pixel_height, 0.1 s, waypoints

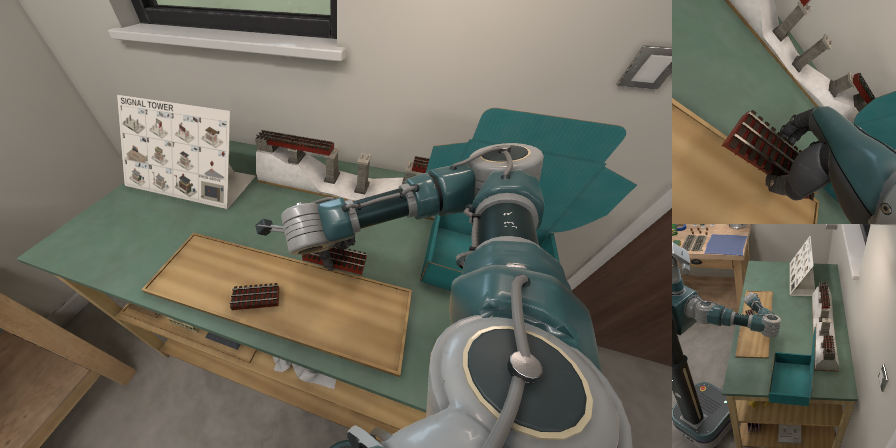R -4 524 400, 16 99 -5, 29 0 96, 43, tips 15 15 124, 24 73 126, 6 73 125, -10 41 58, -21 40 53. Base. Head -42 46. Camera 609, 0 72 69, 100 0 0

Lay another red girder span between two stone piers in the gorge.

R343224117500501500485t501520497i499488498m500489497r500501498l500501498 B500500500 E503499
